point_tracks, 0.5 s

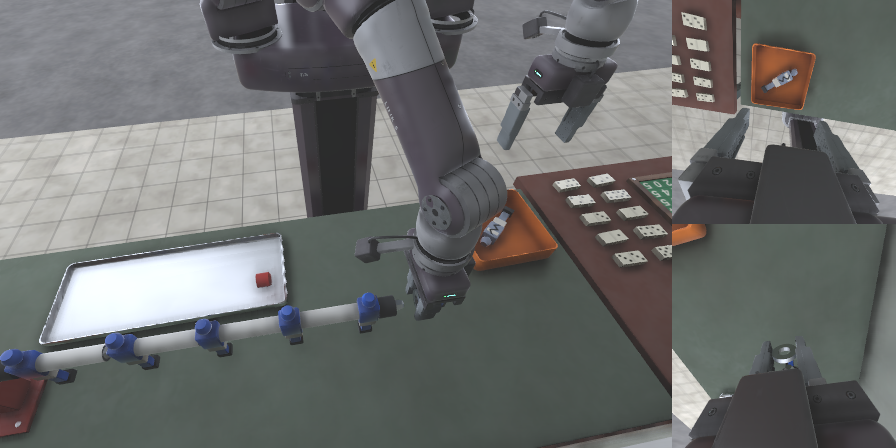R 128 115 499, 2 63 77, 16 76 -63, 33. L 327 -145 540, 2 63 78, -99 14 -9, 94. Base. Camera 1390, -2 -63 -78
0: (436.9, 254.5, 0.406)
1: (414.0, 283.5, 0.516)
2: (425.3, 315.1, 0.483)
10: (574.9, 60.1, 0.447)
11: (501.9, 138.4, 0.535)
12: (567.1, 130.5, 0.545)
base: (0.000, 0.000, 0.000)

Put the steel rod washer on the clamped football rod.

0: (421.4, 257.2, 0.403)
1: (402.2, 287.4, 0.511)
2: (411.7, 316.1, 0.481)
10: (574.9, 60.2, 0.447)
11: (502.0, 138.4, 0.535)
12: (567.1, 130.5, 0.545)
